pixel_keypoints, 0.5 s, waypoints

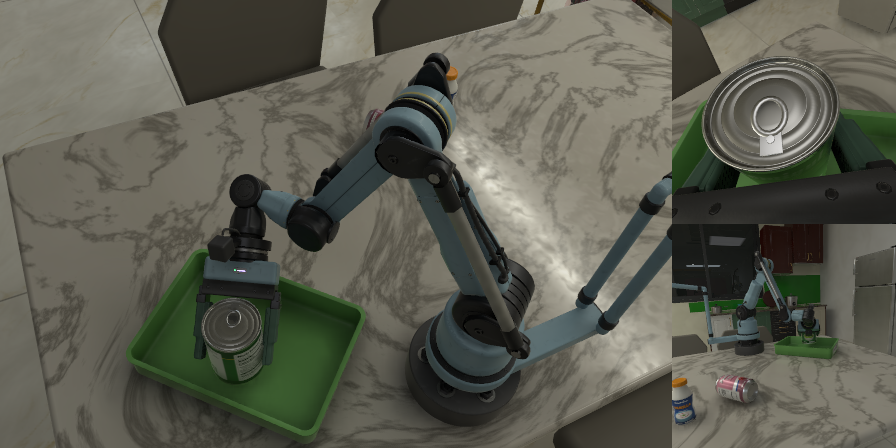R -135 170 806, -9 99 -12, -100 -9 1, 79. Camera 829, 4 -61 -79

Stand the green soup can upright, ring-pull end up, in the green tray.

R409568522431704518367695519
